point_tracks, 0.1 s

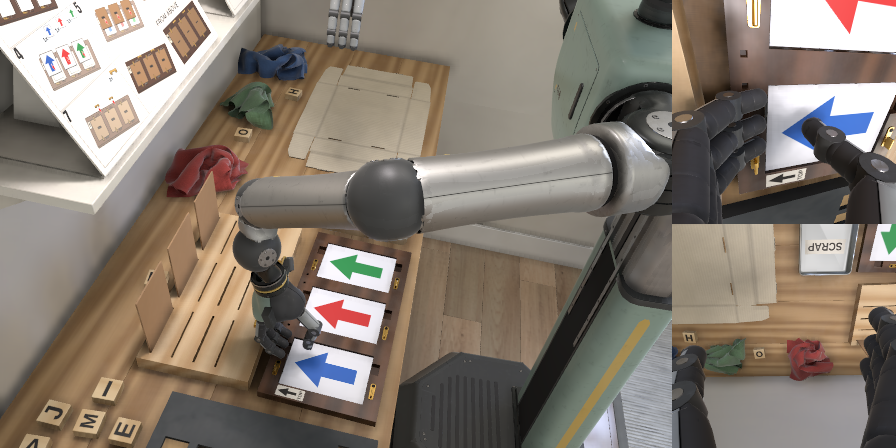R 24 -409 1254, -7 73 68, -15 67 -73, 126, tips 0 -75 145, 23 74 147, 0 74 147, -23 74 147. L -76 214 1114, 21 76 62, 95 -1 -31, 28, tips 0 24 145, 23 -22 146, 0 -22 146, -23 -22 146. Base. Camera 963, 8 -73 -68
0: (352.1, -36.2, 1.173)
1: (351.4, 8.6, 1.308)
2: (341.5, 39.3, 1.201)
3: (0.000, -0.075, 0.145)
4: (0.023, 0.074, 0.147)
5: (0.000, 0.074, 0.147)
6: (-0.023, 0.074, 0.147)
10: (275.5, 295.3, 1.040)
11: (305.9, 341.1, 1.106)
12: (281.2, 339.7, 1.121)
13: (0.000, 0.024, 0.145)
14: (0.023, -0.022, 0.146)
15: (0.000, -0.022, 0.146)
16: (-0.023, -0.022, 0.146)
base: (0.000, 0.000, 0.000)

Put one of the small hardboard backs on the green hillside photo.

0: (352.2, -36.2, 1.173)
1: (351.4, 8.6, 1.308)
2: (341.5, 39.3, 1.201)
10: (276.0, 290.3, 1.036)
11: (306.0, 337.6, 1.101)
12: (281.7, 335.5, 1.117)
13: (0.000, 0.023, 0.145)
16: (-0.023, -0.021, 0.146)
